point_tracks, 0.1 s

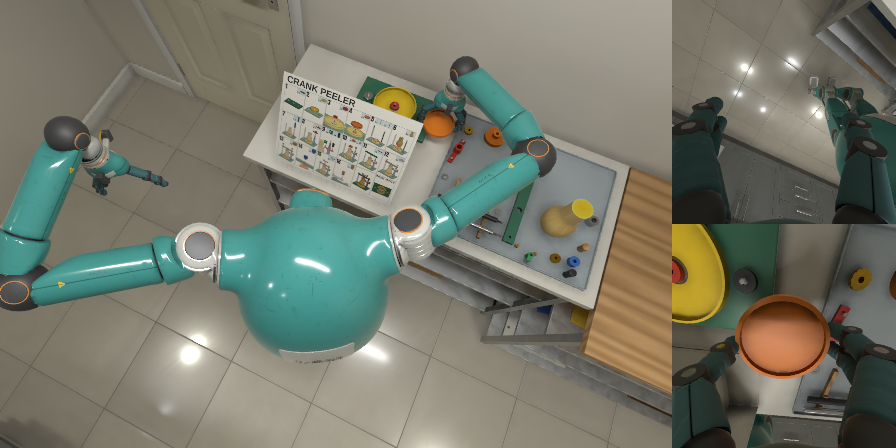R 332 -326 1183, -1 31 95, 97 23 -7, 92, tips 0 -57 145, 12 52 147, -12 53 147. L -511 -98 925, 0 30 95, 100 -8 3, 126, tips 0 75 145, 12 -74 147, -12 -74 147. Base. Camera 1131, 0 -30 -95
0: (450.0, 97.8, 1.068)
1: (421.4, 117.6, 1.186)
2: (456.0, 125.1, 1.179)
3: (0.000, -0.057, 0.145)
4: (0.012, 0.052, 0.147)
5: (-0.012, 0.053, 0.147)
10: (102.7, 162.1, 0.811)
11: (160.8, 181.7, 0.927)
12: (101.9, 186.4, 0.923)
13: (0.000, 0.075, 0.145)
14: (0.012, -0.074, 0.147)
15: (-0.012, -0.074, 0.147)
base: (0.000, 0.000, 0.000)

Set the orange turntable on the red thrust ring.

0: (433.6, 91.8, 1.082)
1: (409.0, 112.5, 1.200)
2: (438.7, 118.3, 1.194)
3: (0.000, -0.038, 0.146)
4: (0.012, 0.037, 0.147)
5: (-0.012, 0.036, 0.147)
10: (102.7, 162.1, 0.811)
11: (160.7, 181.7, 0.927)
12: (101.9, 186.4, 0.923)
